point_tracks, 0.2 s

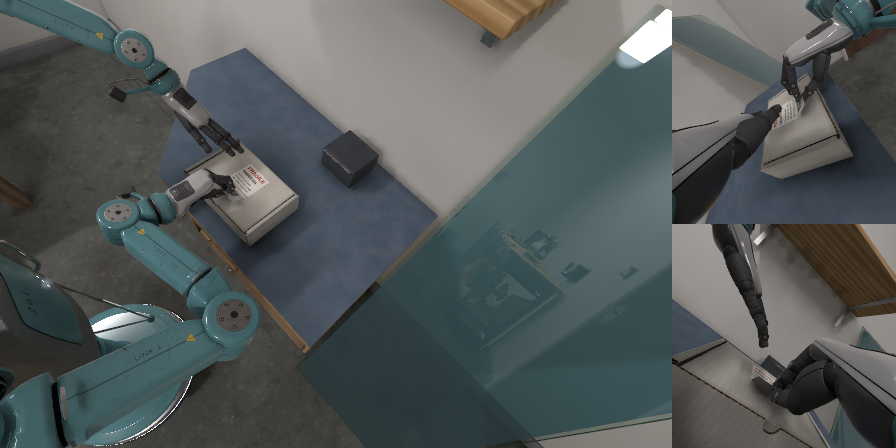R -265 -84 722, 34 -2 94, 71 -65 -27, 0, tips 15 39 123, 20 49 125, 5 52 124. L -338 -207 764, -14 45 88, -91 -41 6, 29, tips 55 -104 74, 26 -144 96, 4 -153 102. Base. Camera 735, 16 -44 -88
0: (182.4, 182.2, 0.609)
1: (221.0, 190.6, 0.725)
2: (226.2, 184.9, 0.719)
3: (0.015, 0.039, 0.123)
4: (0.020, 0.049, 0.125)
5: (0.005, 0.052, 0.124)
10: (187.1, 102.4, 0.658)
11: (192.0, 136.8, 0.765)
12: (209.4, 144.5, 0.763)
13: (0.055, -0.104, 0.074)
14: (0.026, -0.144, 0.096)
15: (0.004, -0.153, 0.102)
base: (0.000, 0.000, 0.000)

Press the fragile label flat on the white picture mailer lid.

0: (182.8, 182.1, 0.610)
1: (221.3, 190.6, 0.725)
2: (226.4, 184.9, 0.720)
3: (0.017, 0.049, 0.120)
4: (0.020, 0.039, 0.120)
5: (0.004, 0.049, 0.122)
10: (199.5, 112.3, 0.663)
11: (201.9, 143.9, 0.770)
12: (218.6, 152.7, 0.767)
13: (0.056, -0.105, 0.074)
